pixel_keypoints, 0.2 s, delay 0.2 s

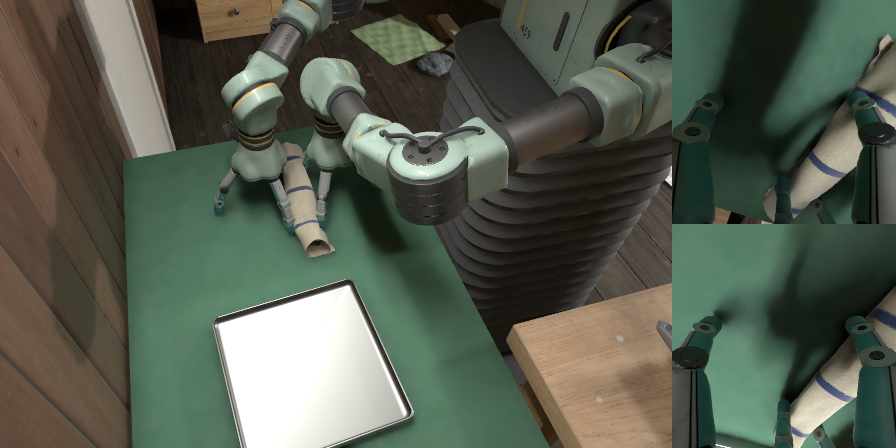R -137 -43 1002, -3 65 76, 98 -14 16, 142, tips 0 -82 146, 71 41 146, -72 41 147. L -2 -66 1020, 3 65 76, -30 73 -62, 142, tips 0 83 146, 70 -41 147, -70 -41 147. Base. Camera 753, 0 -65 -76

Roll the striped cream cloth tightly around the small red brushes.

R422394500385474500469457500t500500500i501502500m501504498 L494378501484495502509407501t500498501i500499500m497501499 B500500500
